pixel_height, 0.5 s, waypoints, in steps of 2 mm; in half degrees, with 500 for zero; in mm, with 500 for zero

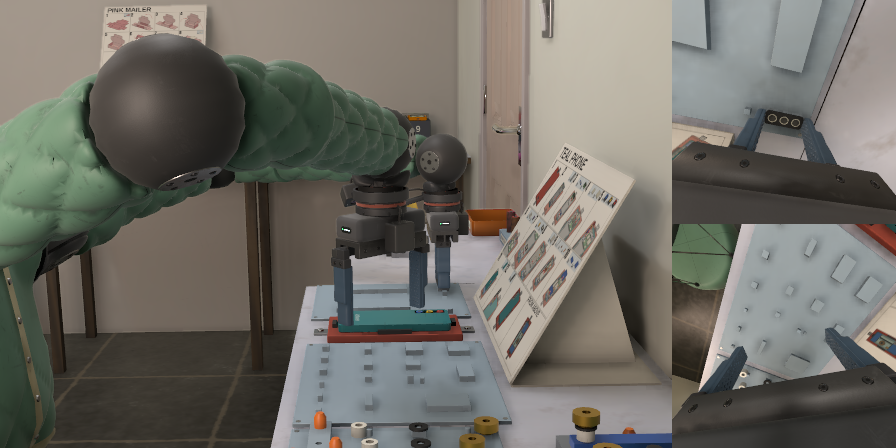R 50 340 1218, 0 100 0, 78 0 62, 110. L 177 424 1697, 0 100 0, 3 0 100, 51. Camera 1269, 0 19 98, 100 3 0

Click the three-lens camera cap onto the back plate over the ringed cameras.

R382305464500500500500 L440271431500525500498
